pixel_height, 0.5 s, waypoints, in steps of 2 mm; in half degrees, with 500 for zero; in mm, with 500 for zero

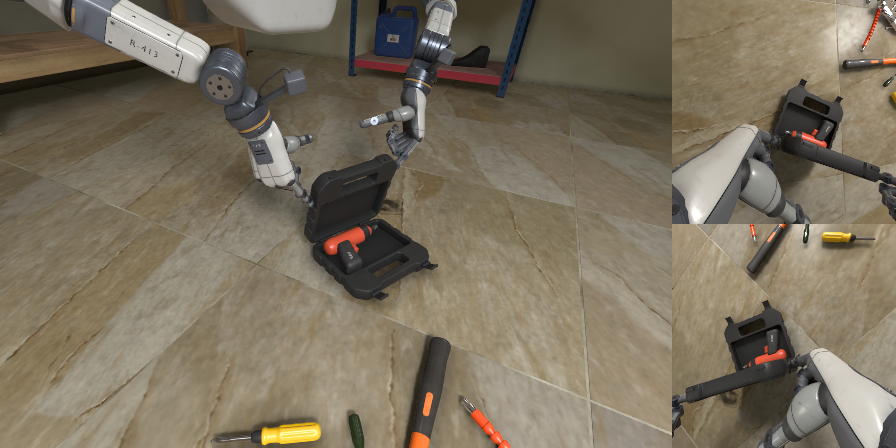R -44 294 592, 47 50 73, 3 81 -58, 73, tips 15 -12 123, 15 107 123, 6 44 75, -10 40 66, -22 39 59. L 99 290 697, -81 51 -29, -56 -81 18, 72, tips 15 12 123, 16 -106 124, 6 -44 74, -10 -40 66, -21 -39 60. Camera 490, 1 57 82, 100 -2 0

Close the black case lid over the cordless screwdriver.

R334215066492501497497t500500500i503497501m500500500r500500500l500500500 L398188069495499494498t500500500i502503501m500500500r500500500l500500500
